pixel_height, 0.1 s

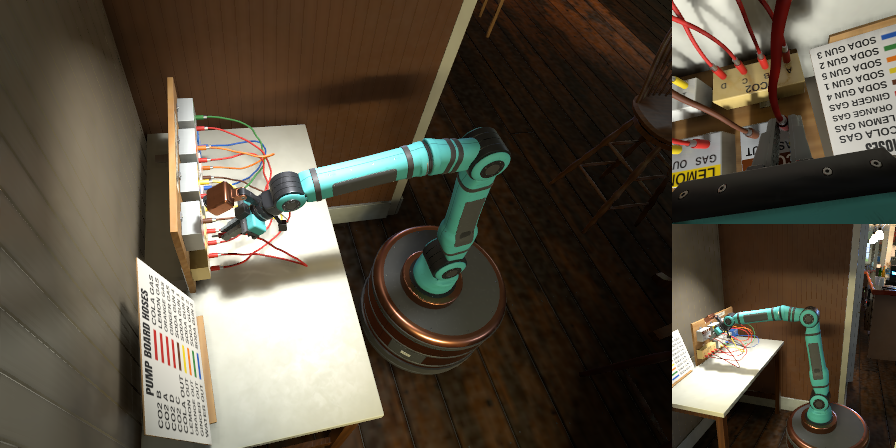R -179 1009 672, -72 67 -18, 24 0 -97, 13. Camera 1229, 10 81 58, 99 -12 0

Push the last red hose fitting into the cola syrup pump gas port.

R224232219500501500487
